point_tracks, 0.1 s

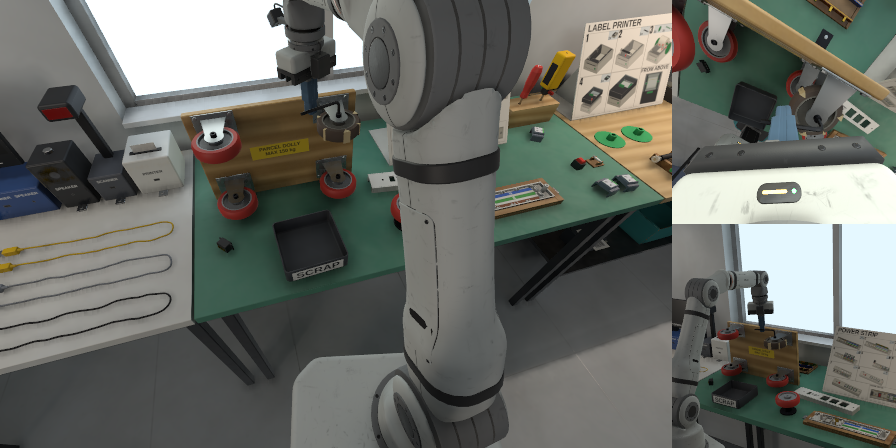R -53 -245 642, 0 63 78, 67 -58 46, 0. Camera 633, 0 -63 -78
0: (305.1, 44.2, 0.548)
1: (306.3, 108.0, 0.637)
2: (313.0, 104.2, 0.647)

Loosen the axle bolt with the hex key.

0: (343.8, 53.2, 0.524)
1: (338.5, 118.1, 0.614)
2: (345.6, 114.2, 0.622)
